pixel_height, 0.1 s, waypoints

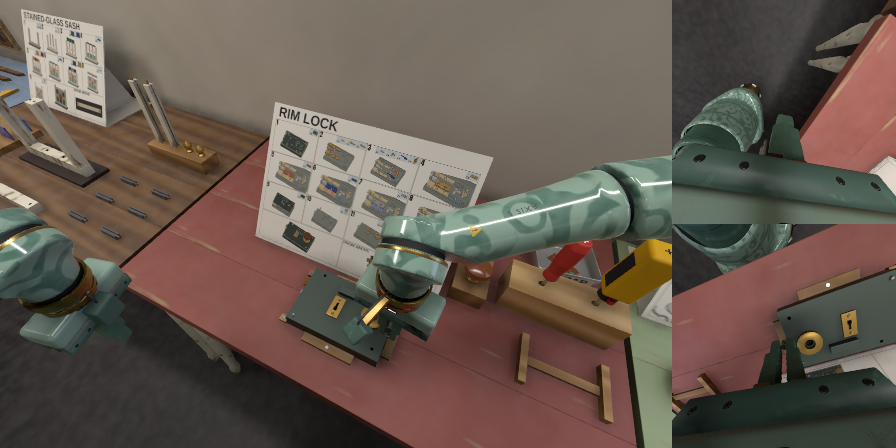R 86 481 207, 1 100 0, -84 0 54, 8. L -333 467 194, 0 100 0, 21 0 98, 0. Base. Head 0 48. Camera 565, 0 74 67, 100 0 0

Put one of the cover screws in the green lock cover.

R378334076500492501492 L119332097500500500501 B500500501 E499500
